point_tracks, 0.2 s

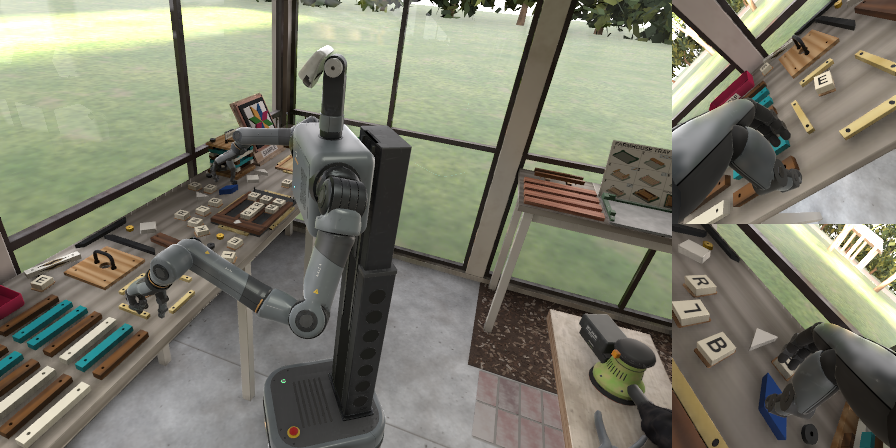R -499 -202 1877, -7 90 43, -100 -5 -6, 47, tips 17 15 124, 26 79 125, 6 79 124, -13 41 67. L -495 230 1132, -7 86 50, 93 24 -27, 45, tips 17 -16 124, 26 -77 125, 6 -77 125, -13 -40 67. Base. Camera 1744, 8 -86 -51
0: (222.0, 151.5, 1.826)
1: (230.8, 178.1, 1.880)
2: (215.5, 177.2, 1.875)
3: (0.017, 0.015, 0.124)
4: (0.026, 0.079, 0.125)
5: (0.006, 0.079, 0.124)
6: (-0.013, 0.041, 0.067)
10: (143.7, 272.8, 1.071)
11: (160.5, 312.0, 1.123)
12: (140.9, 305.1, 1.140)
13: (0.017, -0.016, 0.124)
14: (0.026, -0.077, 0.125)
15: (0.006, -0.077, 0.125)
16: (-0.013, -0.040, 0.067)
base: (0.000, 0.000, 0.000)

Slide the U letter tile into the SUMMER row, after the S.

0: (216.2, 151.3, 1.830)
1: (224.7, 178.0, 1.884)
2: (210.1, 176.0, 1.889)
3: (0.017, 0.014, 0.124)
6: (-0.013, 0.041, 0.066)
10: (143.6, 272.9, 1.071)
11: (160.5, 312.1, 1.123)
12: (140.8, 305.2, 1.140)
